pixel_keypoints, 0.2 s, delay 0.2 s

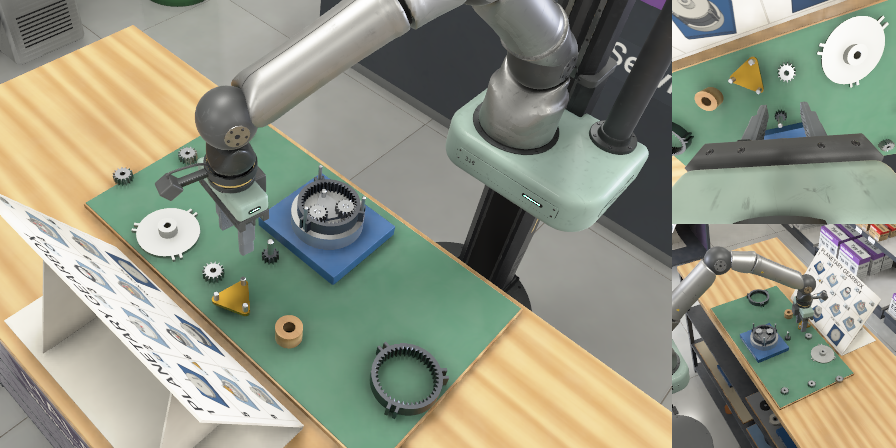R -147 14 983, -7 64 76, -59 -64 49, 46. Camera 866, 8 -64 -76

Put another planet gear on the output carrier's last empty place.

R371465516390565517363526512
